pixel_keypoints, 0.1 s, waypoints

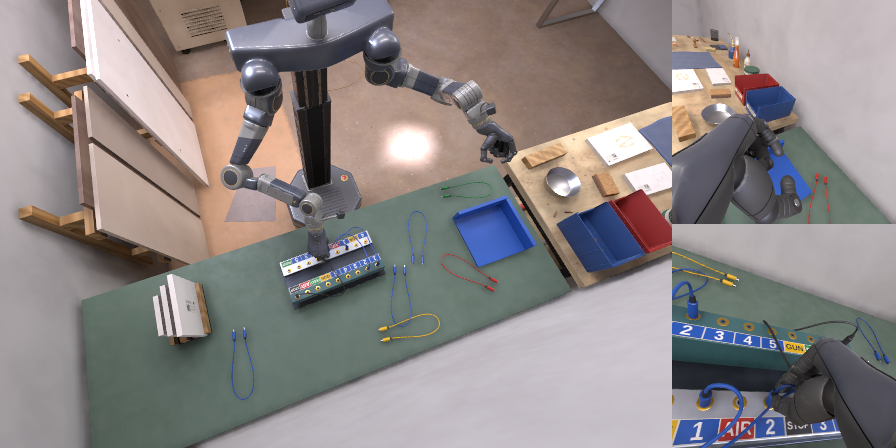R -35 117 1219, 21 40 89, -4 91 -40, 0, tips 14 37 125, 16 54 126, 6 44 72, -10 41 63, -21 39 57. L 517 -192 987, 2 94 34, -100 3 -2, 14, tips 17 -26 106, 18 -67 108, 6 -43 74, -10 -41 66, -22 -39 59. Base. Camera 2131, 1 -35 -94

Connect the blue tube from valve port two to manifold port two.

R483528500490537502490548498t501491500i499511499m500500503r500500502l500500501 L664352501654410500662410500t500500500i500500500m500500500l500501499 B500500500
